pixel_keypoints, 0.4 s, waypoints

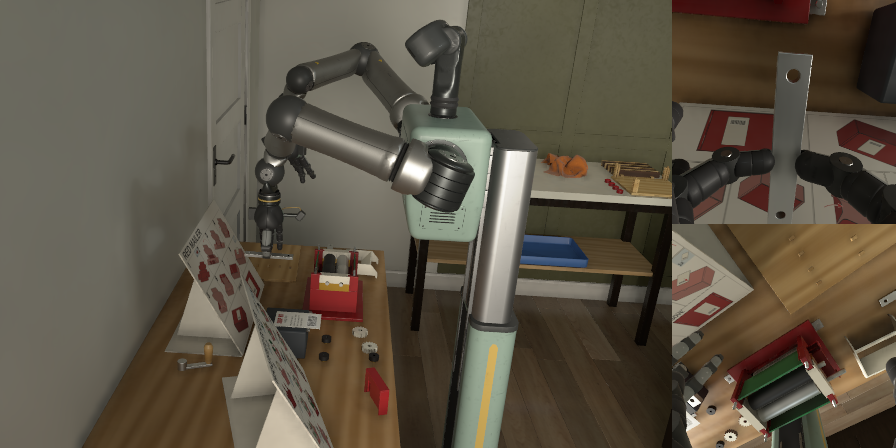R -141 -112 1990, -6 93 35, 52 -27 81, 126, tips 0 -82 142, 23 104 128, 0 80 144, -23 102 130. L -183 84 1851, -5 94 34, -3 33 -94, 13, tips 0 17 129, 23 -78 145, 0 -14 131, -23 -78 145. Base. Camera 909, 6 -93 -35

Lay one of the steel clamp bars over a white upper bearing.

R451381499t500500500i500500500m500500501r500502498 L432482499431547502431543496t500492496i500500500m500511494r500500500 B493492500
